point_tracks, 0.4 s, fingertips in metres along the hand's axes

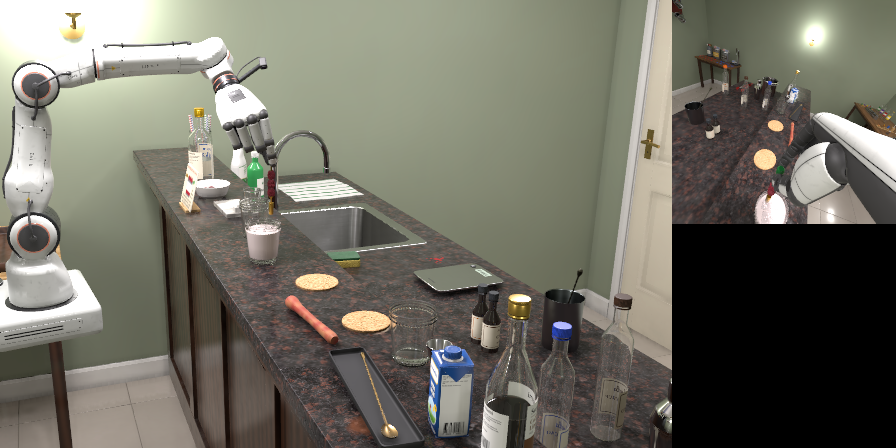R -160 -159 1809, 32 89 32, 31 22 -92, 0, tips 21 51 176, 23 82 178, 10 64 89, -14 61 79, -32 60 72. Base. Camera 647, 1 -96 -29
0: (250.7, 110.5, 1.771)
1: (267.6, 156.6, 1.818)
2: (269.5, 157.8, 1.800)
3 thumb: (0.021, 0.051, 0.176)
4 index: (0.023, 0.082, 0.178)
5 middle: (0.010, 0.064, 0.089)
6 ring: (-0.014, 0.061, 0.079)
7 little: (-0.032, 0.060, 0.072)
base: (0.000, 0.000, 0.000)

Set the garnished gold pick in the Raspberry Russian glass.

0: (266.3, 120.1, 1.791)
1: (283.2, 165.2, 1.839)
2: (285.3, 166.4, 1.820)
3 thumb: (0.023, 0.060, 0.173)
4 index: (0.024, 0.073, 0.175)
5 middle: (0.009, 0.064, 0.089)
6 ring: (-0.015, 0.060, 0.079)
7 little: (-0.031, 0.060, 0.073)
